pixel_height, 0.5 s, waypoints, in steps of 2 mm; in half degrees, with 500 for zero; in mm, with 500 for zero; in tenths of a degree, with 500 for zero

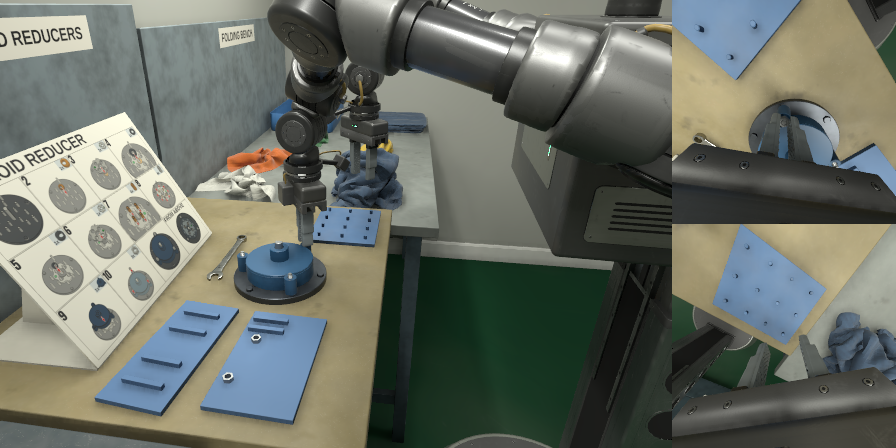R 60 339 990, 0 100 0, -59 0 81, 42. L -59 399 779, 0 100 0, 39 0 -92, 12. Base. Camera 1306, 0 43 90, 100 0 0

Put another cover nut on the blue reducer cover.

R362170483500500500501 L303222469500498500514 B500500500
